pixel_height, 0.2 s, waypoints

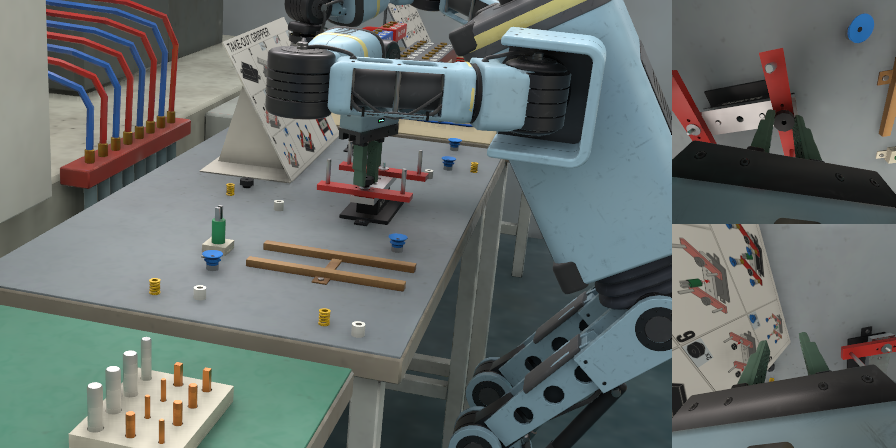R -38 448 1984, 0 100 0, 97 0 -26, 42. L 82 498 1712, 0 100 0, -63 0 -77, 26. Base. Camera 581, 2 32 95, 100 -6 0

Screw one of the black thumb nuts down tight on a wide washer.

R302110133 L365176083500554500488 B500500500
